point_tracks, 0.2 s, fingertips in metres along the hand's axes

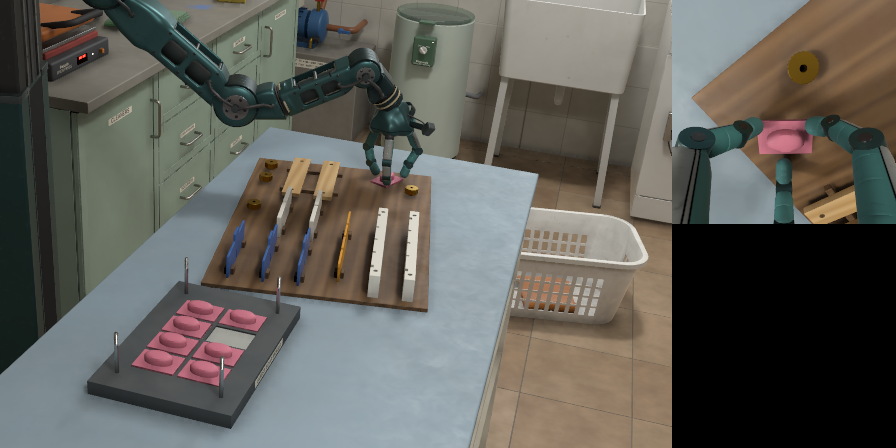R 113 -109 2014, -4 91 41, -94 11 -32, 51, tips 0 -33 152, 29 17 153, -30 17 153. Base. Camera 800, 8 -90 -44
0: (391.9, 117.6, 1.965)
1: (403.7, 170.2, 2.026)
2: (372.8, 173.1, 2.003)
3 thumb: (0.000, -0.033, 0.152)
4 index: (0.029, 0.017, 0.153)
5 middle: (-0.030, 0.017, 0.153)
base: (0.000, 0.000, 0.000)

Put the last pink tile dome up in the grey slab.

0: (392.6, 111.2, 1.959)
1: (404.2, 163.9, 2.021)
2: (373.8, 167.2, 1.996)
5 middle: (-0.029, 0.017, 0.153)
base: (0.000, 0.000, -0.001)
